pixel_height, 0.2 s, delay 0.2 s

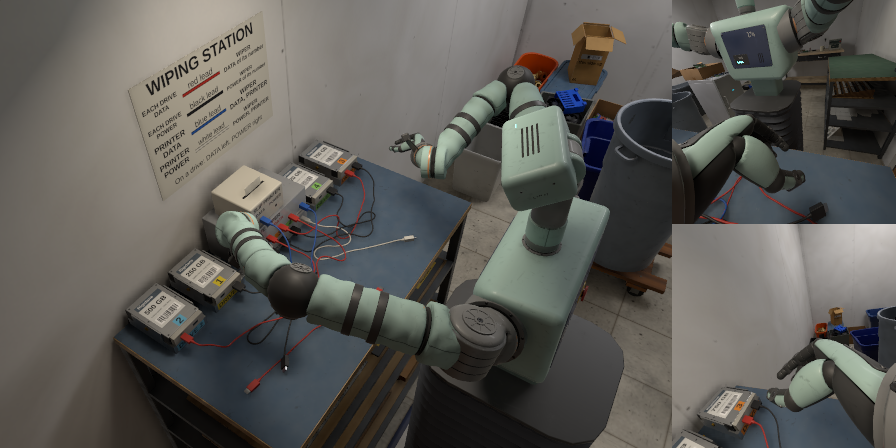R 159 900 1178, -71 51 49, 57 0 82, 7, tips 13 25 104, 13 54 105, 5 36 62. L -104 960 685, 5 80 -60, -100 0 -8, 20, tips 13 -17 104, 13 -62 105, 6 -36 62. Base. Camera 1132, 0 71 70, 100 0 0

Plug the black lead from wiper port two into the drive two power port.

R394144232500500500501t500500500i500500500m500500500 L286327073501500501501t500501500i500500500m500499500 B500500500
